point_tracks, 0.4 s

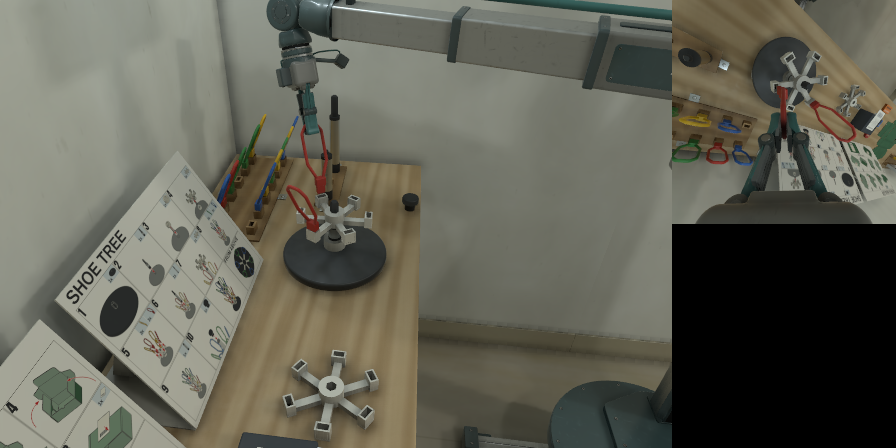R -53 -203 1101, 17 94 28, 37 20 -91, 5. Base. Camera 749, -1 -81 -59
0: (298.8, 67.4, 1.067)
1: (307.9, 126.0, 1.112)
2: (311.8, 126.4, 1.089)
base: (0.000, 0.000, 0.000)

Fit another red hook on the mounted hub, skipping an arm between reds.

0: (302.1, 69.2, 1.075)
1: (310.3, 127.7, 1.116)
2: (313.4, 127.9, 1.097)
